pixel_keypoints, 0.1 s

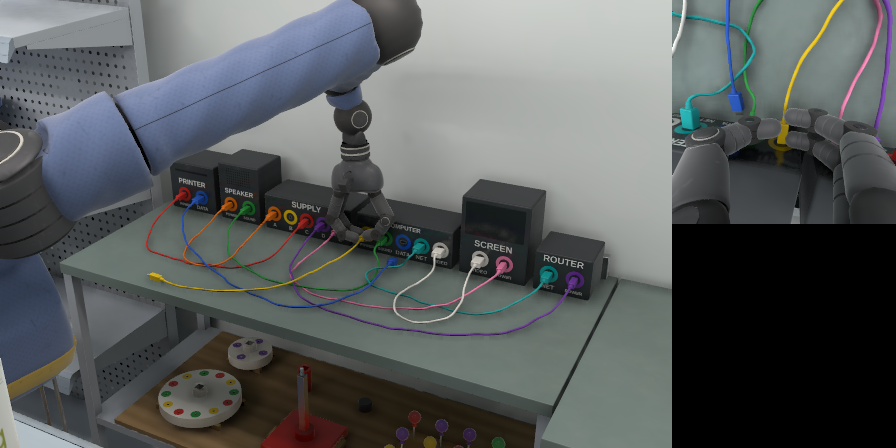R 54 32 1782, 8 94 33, -90 -7 43, 3, tips 0 -14 159, 15 10 161, -15 13 160. Base. Camera 824, -2 -91 -42

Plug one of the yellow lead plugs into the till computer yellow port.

R522438502530519504523518502t500522484i500481487m500479488 B500500500
